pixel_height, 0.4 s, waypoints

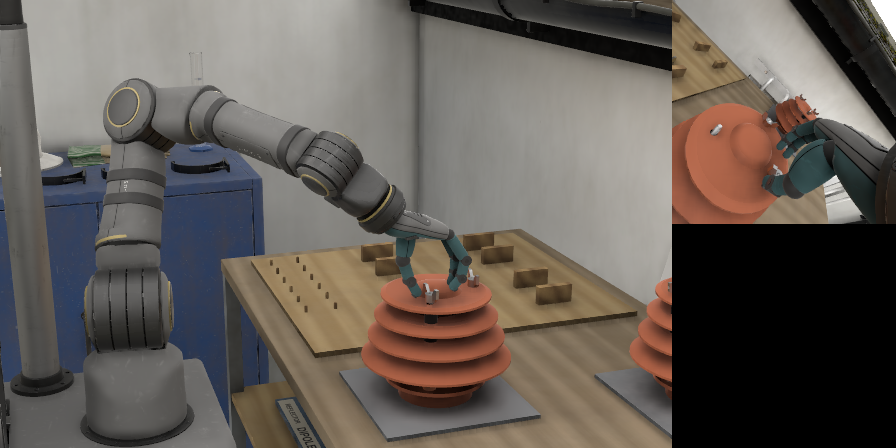R 119 454 1261, 16 99 3, 97 -16 19, 35, tips 13 16 104, 20 65 105, 5 63 105. Base. Camera 628, 0 28 96, 100 1 0

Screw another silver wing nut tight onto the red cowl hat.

R457282175501479495499t500500500i500498500m500500500 B500500500
